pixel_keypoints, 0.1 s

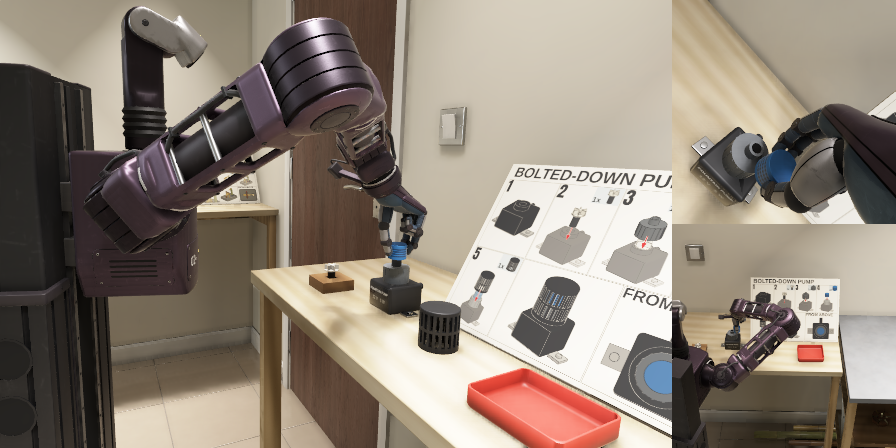R 107 41 787, -3 99 16, 82 -7 57, 25, tips 13 20 104, 20 58 105, 5 57 105, -8 34 49, -18 33 44. Base. Camera 1128, 3 -99 -16

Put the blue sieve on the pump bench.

R562452451552562457565559447t502519495i499491497m500492497r500501499l500501499 B500500500
